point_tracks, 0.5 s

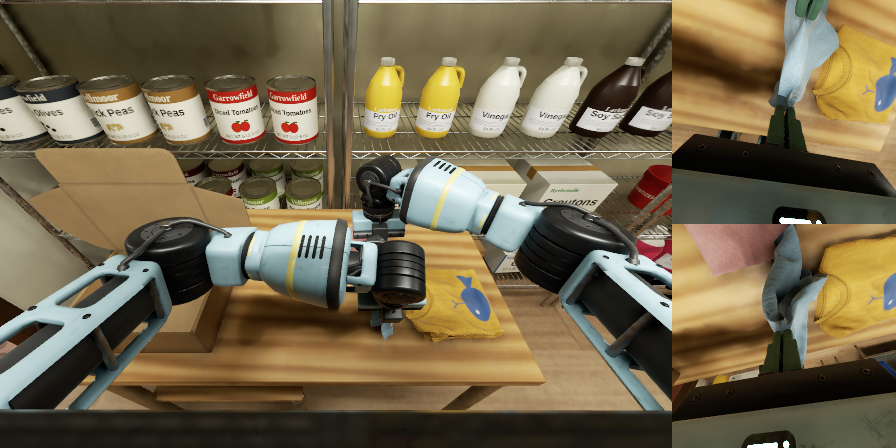R 98 81 622, 6 85 53, 100 -4 -5, 2. L 99 171 535, 6 50 86, 100 -4 -5, 3. Base. Head 0 44. Camera 1438, 0 -72 -69
0: (377.1, 213.4, 0.559)
1: (371.3, 256.9, 0.623)
2: (380.5, 256.5, 0.622)
10: (390.1, 289.4, 0.432)
11: (388.5, 305.4, 0.535)
12: (377.4, 305.6, 0.536)
base: (0.000, 0.000, 0.000)
head: (0.001, 0.768)

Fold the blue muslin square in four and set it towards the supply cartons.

0: (357.1, 225.5, 0.584)
1: (352.0, 266.0, 0.648)
2: (360.3, 265.9, 0.647)
10: (364.1, 299.8, 0.458)
11: (365.7, 313.6, 0.561)
12: (354.3, 313.7, 0.561)
head: (0.001, 0.767)
